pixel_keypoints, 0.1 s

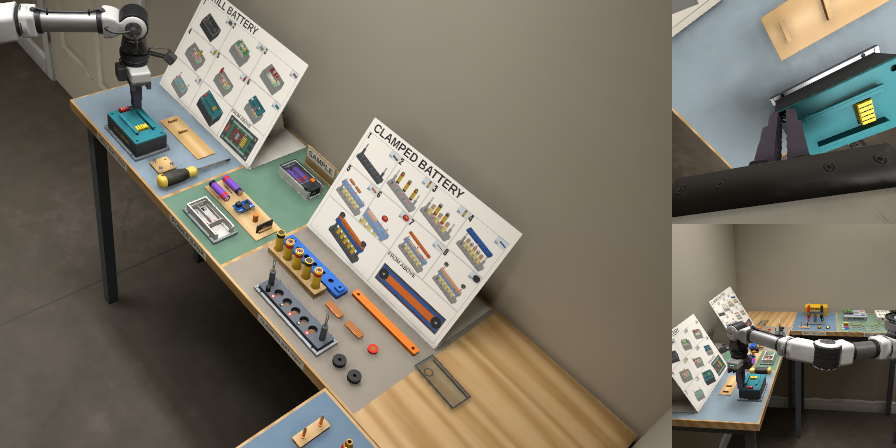R -505 -308 1711, -18 71 69, 44 68 -58, 8. Base. Camera 1111, 17 -70 -69

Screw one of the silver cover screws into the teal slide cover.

R300256500298311502303325497 B500500500
